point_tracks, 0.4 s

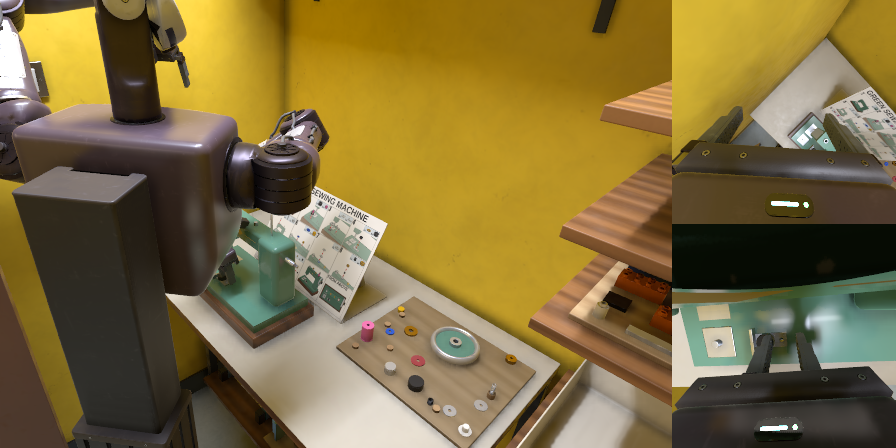R -300 143 1223, 8 75 66, 69 44 -58, 32. L -470 -394 1217, 0 62 78, 99 10 -7, 110. Base. Camera 822, 6 -87 -48
0: (215.3, 243.8, 1.144)
1: (221.3, 270.2, 1.238)
2: (231.5, 279.7, 1.208)
10: (150.1, 38.1, 1.123)
11: (187.1, 81.3, 1.213)
12: (141.5, 77.8, 1.222)
base: (0.000, 0.000, 0.000)

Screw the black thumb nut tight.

0: (208.9, 236.9, 1.171)
1: (219.2, 268.0, 1.254)
2: (228.4, 274.9, 1.218)
10: (149.5, 38.2, 1.124)
11: (186.6, 81.4, 1.213)
12: (141.0, 78.0, 1.222)
